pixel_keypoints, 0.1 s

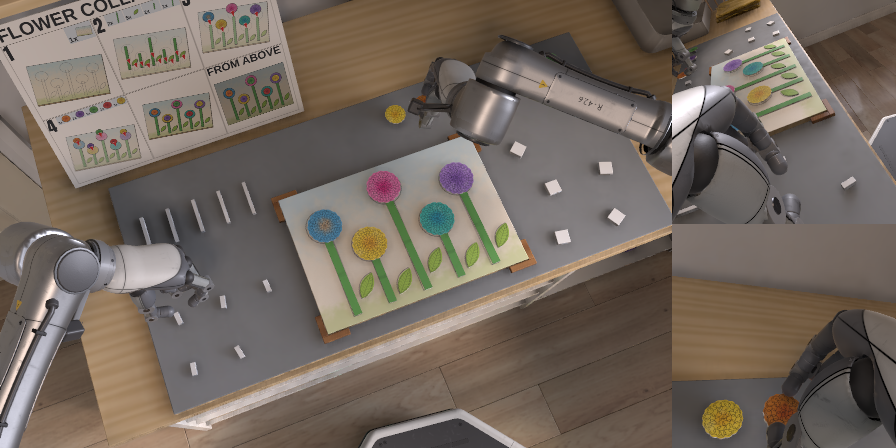R 149 -205 1147, -28 25 93, 17 -94 31, 14, tips 16 29 122, 18 72 124, 7 47 74, -11 45 66. L -218 118 951, 12 55 83, -91 39 -13, 9, tips 17 -33 122, 18 -69 124, 7 -47 80, -11 -43 71. Base. Camera 1089, 0 -31 -95

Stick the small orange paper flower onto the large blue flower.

R598302486568359488570337486t500502500i501497499m500500500r500500501 L317561500335631500357616500t500499500i500500500m500499500r500500500 B500500500
